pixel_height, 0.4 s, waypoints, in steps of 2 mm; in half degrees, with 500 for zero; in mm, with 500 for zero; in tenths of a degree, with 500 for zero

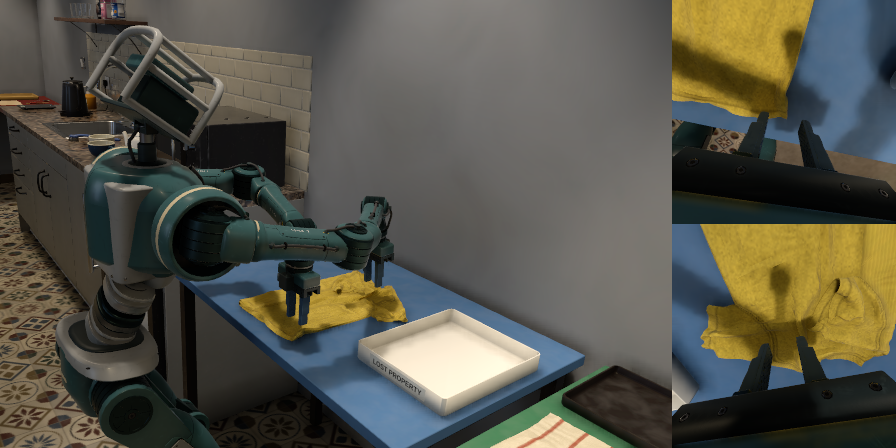R 133 636 1484, 5 100 7, -62 -2 79, 33. L -60 641 1262, -1 100 1, 61 1 -79, 40. Base. Camera 1507, 2 31 95, 100 -5 0

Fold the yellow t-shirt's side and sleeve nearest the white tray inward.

R362274434502500498500 L296314433
